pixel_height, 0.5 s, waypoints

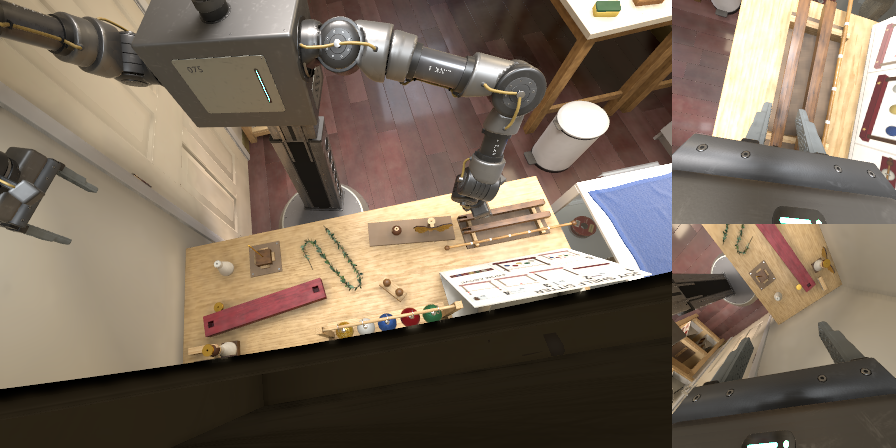R -534 448 232, 0 100 0, -20 0 -98, 92. L 358 1017 444, 49 87 8, 17 0 -99, 34. Base. Camera 1104, -13 92 38, 99 14 0

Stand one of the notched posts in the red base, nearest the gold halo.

R074212655 L479214038 B500500500
